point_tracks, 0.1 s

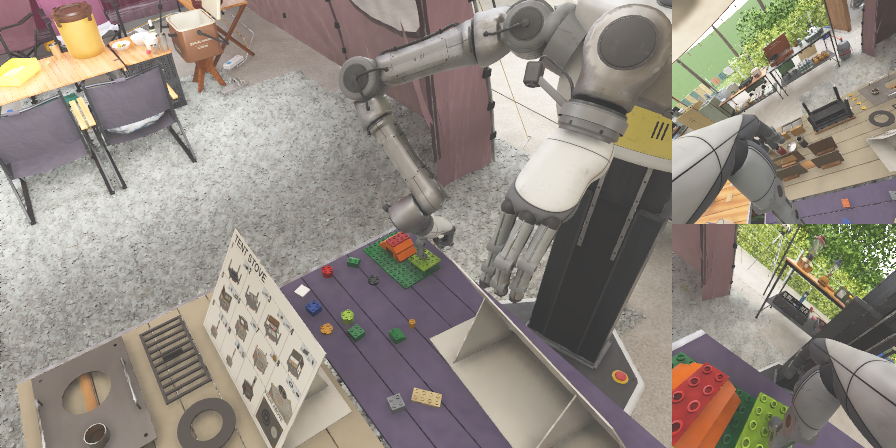R 275 71 1401, 9 73 68, 84 -43 34, 39, tips 13 13 129, 16 89 130, 7 47 80, -11 43 71. L 218 31 589, 8 74 67, 68 -53 51, 104, tips 9 10 133, 25 -112 135, 7 -113 135, -11 -113 131. Base. Camera 1057, -7 -74 -67
0: (435.0, 216.6, 1.320)
1: (425.2, 253.0, 1.391)
2: (441.3, 243.7, 1.411)
3: (0.013, 0.013, 0.129)
4: (0.016, 0.089, 0.130)
5: (0.007, 0.047, 0.080)
6: (-0.011, 0.043, 0.071)
10: (540.6, 166.2, 0.508)
11: (544.8, 221.4, 0.620)
12: (493.0, 280.2, 0.557)
13: (0.009, 0.010, 0.133)
14: (0.025, -0.112, 0.135)
15: (0.007, -0.113, 0.135)
16: (-0.011, -0.113, 0.131)
base: (0.000, 0.000, 0.000)

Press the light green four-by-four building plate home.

0: (434.9, 219.2, 1.326)
1: (425.1, 255.3, 1.397)
2: (441.4, 245.7, 1.417)
3: (0.013, 0.012, 0.129)
5: (0.007, 0.047, 0.079)
10: (540.9, 166.1, 0.508)
11: (545.1, 221.3, 0.620)
12: (493.3, 280.1, 0.557)
